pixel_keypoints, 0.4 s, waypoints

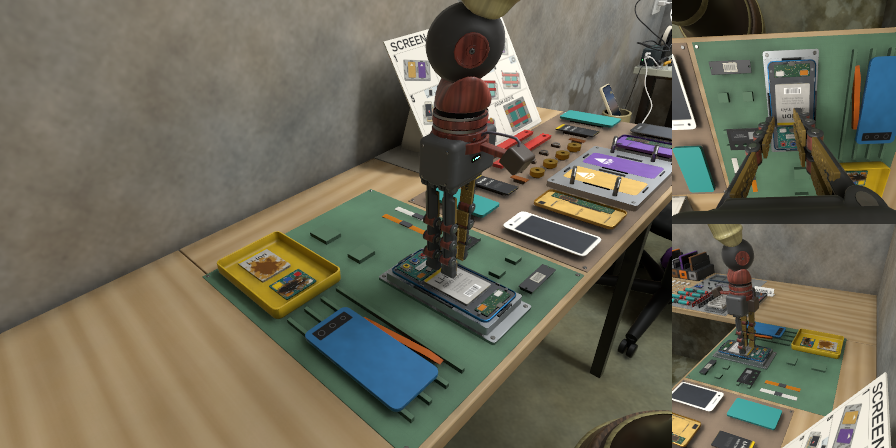R 161 40 636, 8 85 52, -74 40 -54, 31. Camera 437, -9 -85 -52

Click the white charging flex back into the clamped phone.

R586370725592462697578475714
